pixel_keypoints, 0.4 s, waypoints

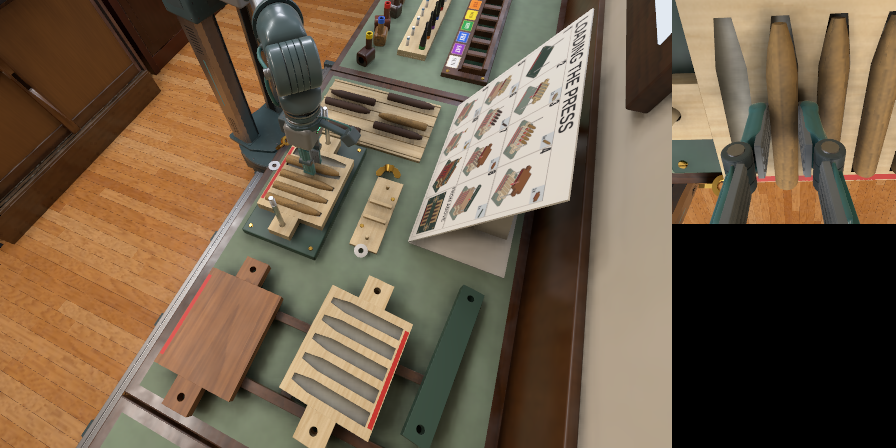R -51 -131 650, 5 44 89, -39 83 -39, 18. Base. Camera 580, -4 -45 -89

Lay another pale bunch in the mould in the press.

R469350511480399511472423507 B500500500
